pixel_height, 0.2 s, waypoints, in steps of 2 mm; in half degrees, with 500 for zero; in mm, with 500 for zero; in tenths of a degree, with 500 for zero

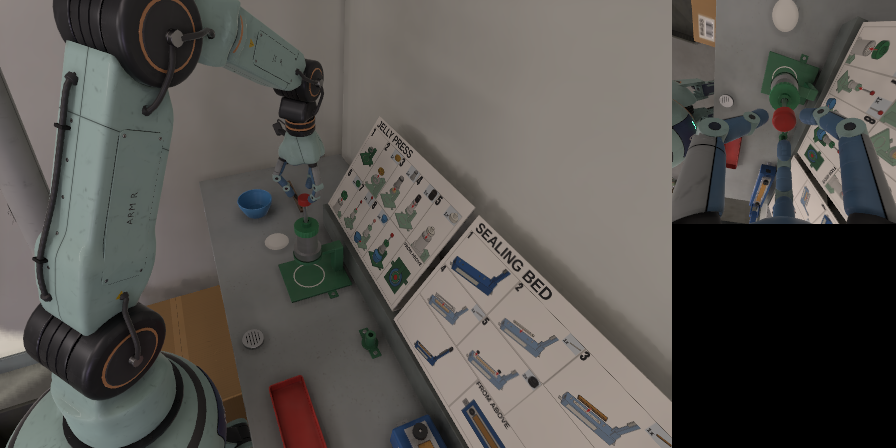R -68 515 698, -1 100 0, 99 1 15, 42, tips 0 -29 147, 25 14 147, -25 15 147. Base. Camera 1571, 1 66 75, 100 -1 0

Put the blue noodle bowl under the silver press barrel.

R299177542509497495502t500500500i501501500m499501500 B500500500
